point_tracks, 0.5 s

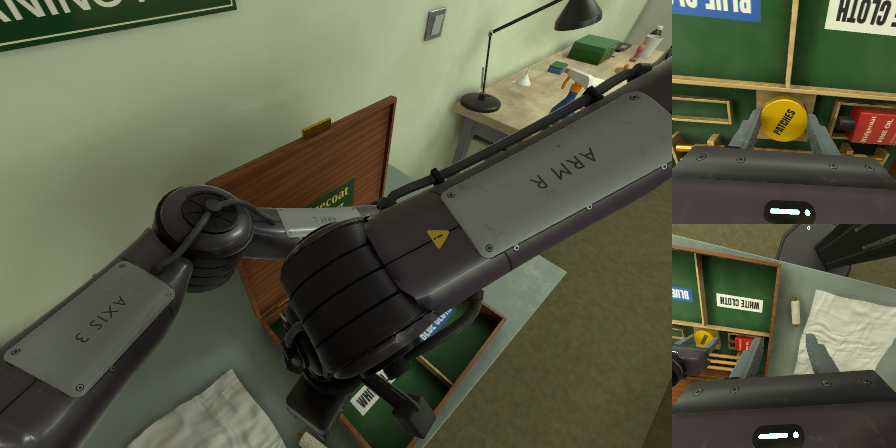R 0 227 410, 1 70 71, -54 60 -59, 55. L 74 193 730, 0 69 72, -73 49 -48, 57. Base. Head 0 46. Camera 691, 0 -70 -72
0: (334.5, 362.4, 0.325)
1: (350.1, 373.0, 0.432)
2: (318.6, 427.2, 0.388)
10: (371.5, 276.9, 0.644)
11: (355.5, 317.4, 0.712)
12: (378.2, 296.8, 0.749)
base: (0.000, 0.000, 0.000)
head: (0.001, 0.798)

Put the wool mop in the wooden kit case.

0: (334.2, 364.2, 0.327)
1: (349.9, 374.4, 0.435)
2: (318.6, 428.4, 0.390)
10: (371.5, 275.9, 0.641)
11: (353.6, 318.2, 0.707)
12: (379.7, 294.5, 0.749)
head: (-0.001, 0.798)
